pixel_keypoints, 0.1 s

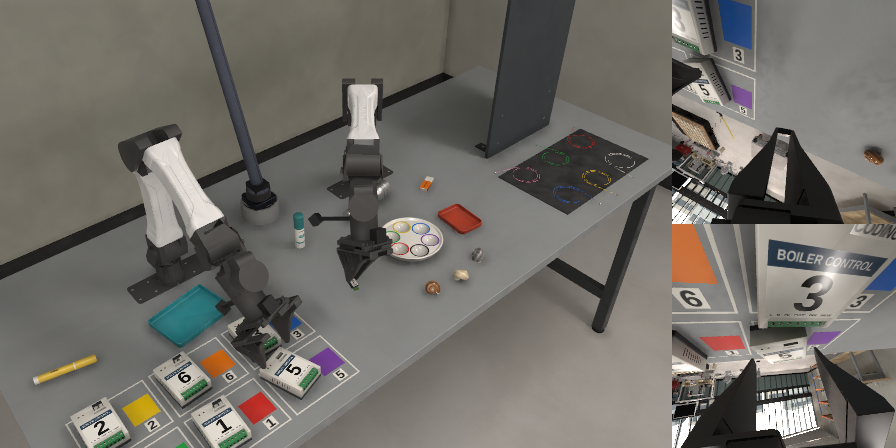R -124 252 1298, 55 81 21, 53 -53 66, 75. L 33 109 1387, 5 98 21, 73 -18 66, 17. Camera 1060, -2 -78 -63

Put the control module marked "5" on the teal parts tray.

R402620501 L512493500519573498510577502
